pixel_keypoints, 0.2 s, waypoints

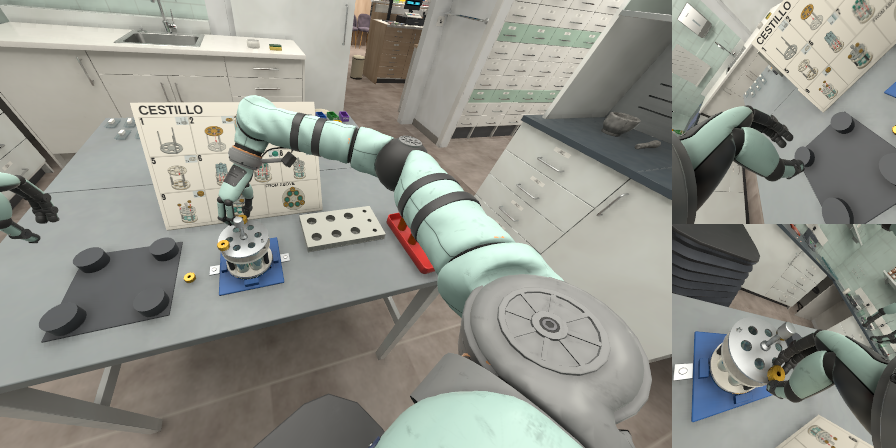R -208 -14 518, -9 69 71, -52 58 -63, 17, tips 12 24 104, 20 54 105, 6 54 105. L -444 3 351, -9 69 71, 30 70 -65, 28, tips 13 -19 105, 20 -59 106, 5 -60 106. Base. Camera 496, 9 -69 -71

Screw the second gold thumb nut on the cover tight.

R394420500410486487401491514t502511497i499496499m500498499 L129391501196518500212485500t500500500i500500500m500500500 B500500500
